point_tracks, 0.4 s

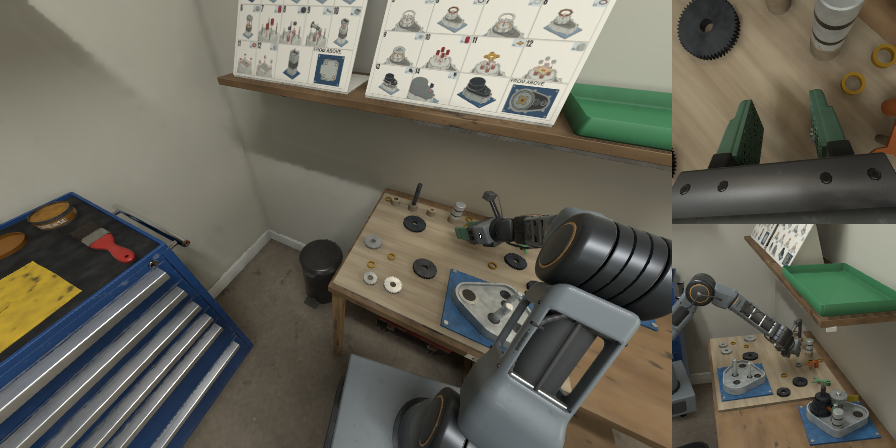R 425 20 733, -32 3 95, 89 -33 32, 45. Base. Camera 1408, 0 -69 -72
0: (502.8, 229.1, 0.619)
1: (457.8, 232.6, 0.723)
2: (471.9, 226.0, 0.743)
base: (0.000, 0.000, 0.000)

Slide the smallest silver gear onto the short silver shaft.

0: (508.7, 229.2, 0.621)
1: (463.0, 232.7, 0.725)
2: (476.9, 226.1, 0.745)
